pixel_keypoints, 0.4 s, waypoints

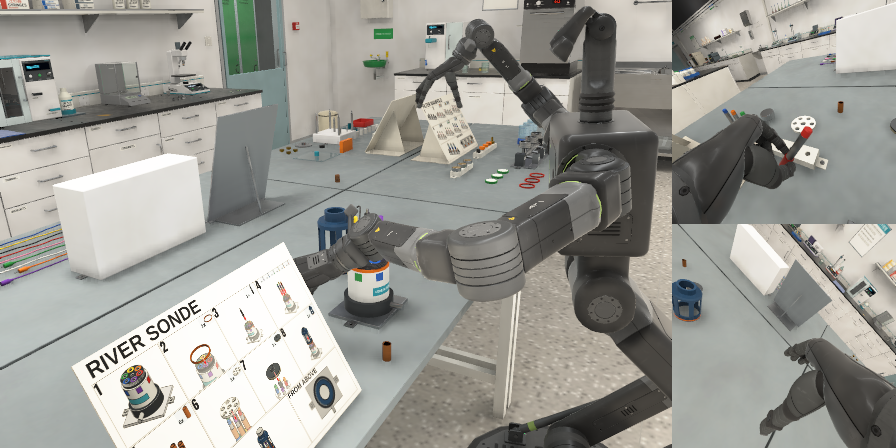R 307 -356 1635, 3 94 34, -96 -7 28, 96, tips 15 -12 123, 21 106 124, 4 106 125, -13 107 122, -28 104 102. L -81 147 1150, -25 72 64, 96 9 28, 4, tips 15 -33 124, 16 -60 126, 6 -44 68, -10 -42 60, -22 -40 54. Base. Camera 626, -3 -94 -34

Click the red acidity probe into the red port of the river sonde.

R603258500 L465558502451596516444598514t500495499i500505499m500500499r500500500l500500500 B500500500
